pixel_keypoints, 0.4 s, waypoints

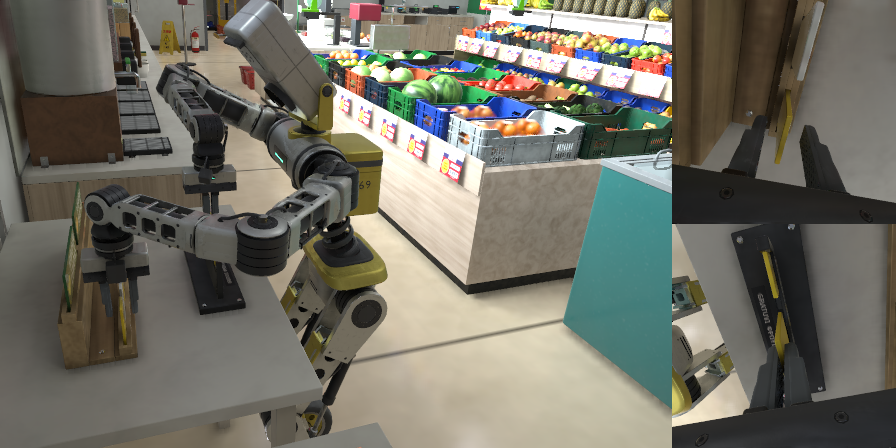R -283 -11 1249, -5 91 41, -93 10 -34, 4. L -404 157 1039, -5 91 41, 94 -10 34, 34. Base. Camera 677, 5 -91 -41

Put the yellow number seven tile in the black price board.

R372424503378498502371499504 L279537499302619500271625500 B500500500
